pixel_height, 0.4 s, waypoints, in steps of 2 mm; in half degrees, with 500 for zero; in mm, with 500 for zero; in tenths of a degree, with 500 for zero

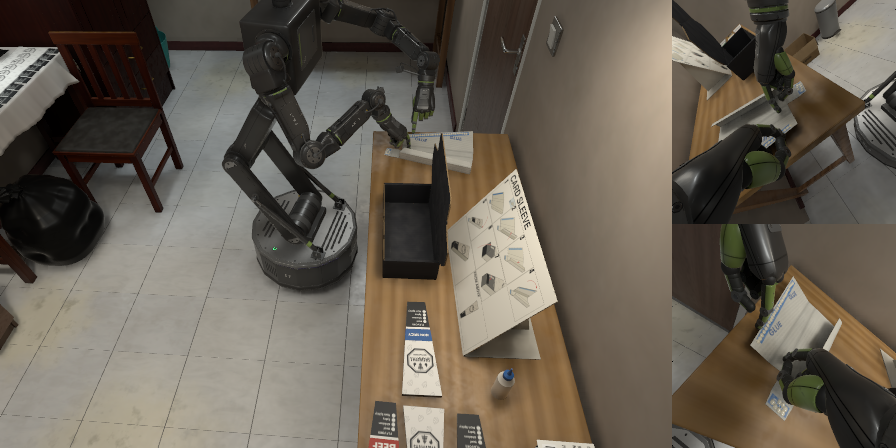R 172 1082 1367, -15 99 4, 97 16 -16, 0, tips 33 78 94, 29 110 122, 5 40 64, -10 37 59, -22 37 54. L 282 1064 1504, 1 99 14, 14 -15 98, 0, tips 33 -78 95, 28 -107 122, 5 -40 64, -10 -38 59, -22 -38 54. Base. Camera 1901, -3 74 67, 100 3 0

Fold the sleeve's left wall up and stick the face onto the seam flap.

R390148405500499506500t500500501i503497501m500500500r500500500l500500500 L417121409481500502500i501487495m500500500r500500500l500500500 B500500500
